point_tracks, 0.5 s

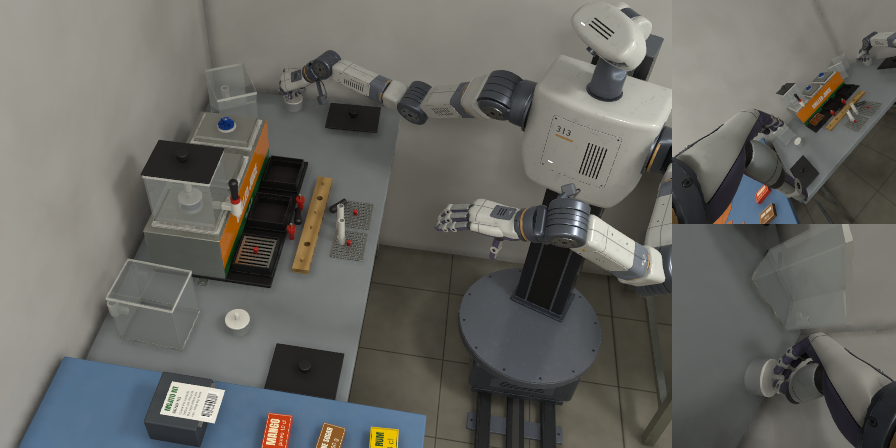R -142 -423 2417, -6 19 98, -100 5 -7, 5, tips 14 33 125, 23 53 125, 6 53 125, -10 40 64, -21 39 59. L 261 24 1446, -31 50 81, 80 60 -6, 96, tips 15 12 123, 21 -106 124, 4 -106 125, -13 -107 122, -28 -104 102. Base. Camera 1527, 1 -68 -73
0: (291.4, 79.2, 2.299)
1: (295.2, 93.0, 2.418)
2: (287.5, 93.3, 2.416)
3: (0.014, 0.033, 0.125)
4: (0.023, 0.053, 0.125)
5: (0.006, 0.053, 0.125)
6: (-0.010, 0.040, 0.064)
7: (-0.021, 0.039, 0.059)
10: (499.2, 203.1, 1.349)
11: (492.9, 253.2, 1.443)
12: (444.9, 217.3, 1.450)
13: (0.015, 0.012, 0.123)
14: (0.021, -0.106, 0.124)
15: (0.004, -0.106, 0.125)
16: (-0.013, -0.107, 0.122)
17: (-0.028, -0.104, 0.102)
base: (0.000, 0.000, 0.000)

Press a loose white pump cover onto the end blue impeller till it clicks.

0: (291.3, 75.1, 2.290)
1: (294.7, 89.2, 2.408)
2: (288.6, 89.5, 2.407)
3: (0.017, 0.048, 0.120)
4: (0.023, 0.051, 0.124)
5: (0.006, 0.048, 0.123)
6: (-0.010, 0.040, 0.059)
7: (-0.021, 0.040, 0.055)
10: (498.1, 202.5, 1.350)
11: (492.0, 252.7, 1.443)
12: (444.0, 216.8, 1.451)
